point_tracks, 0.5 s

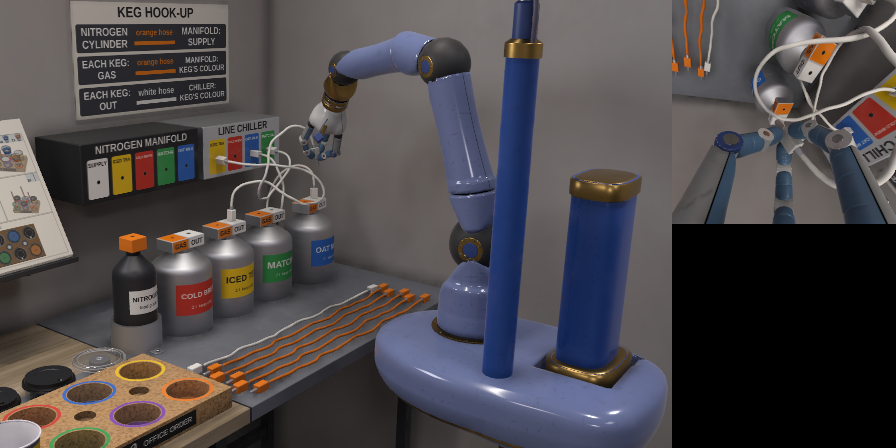R -42 -168 1937, -25 68 69, -66 -64 39, 10, tips 0 -10 144, 14 6 146, -12 7 145. Base. Camera 702, 2 -97 -26
0: (329.8, 113.6, 1.854)
1: (321.5, 156.3, 1.931)
2: (313.2, 148.6, 1.943)
3: (0.000, -0.010, 0.144)
4: (0.014, 0.006, 0.146)
5: (-0.012, 0.007, 0.145)
base: (0.000, 0.000, 0.000)

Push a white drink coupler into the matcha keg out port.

0: (303.1, 120.3, 1.851)
1: (287.5, 156.6, 1.935)
2: (283.0, 150.4, 1.942)
3: (0.001, -0.011, 0.145)
4: (-0.009, 0.003, 0.133)
5: (0.008, 0.003, 0.134)
